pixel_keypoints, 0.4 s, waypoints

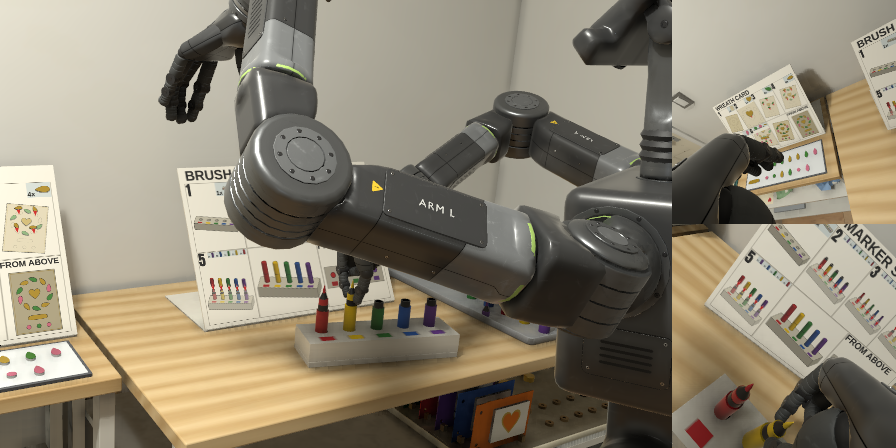R 28 115 1305, -9 96 26, -55 -27 79, 7, tips 16 32 124, 16 62 125, 7 45 63, -10 43 56, -22 41 51. L -143 -132 974, -8 97 25, 81 21 -55, 96, tips 15 12 123, 21 -106 124, 4 -106 125, -13 -107 122, -28 -104 102. Base. Camera 543, 8 -97 -25

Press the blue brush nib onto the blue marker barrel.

R537465521534570518523561523t499495500i499505500m500500507r500498506l500499504 L389195500420351500353333500 B500500500
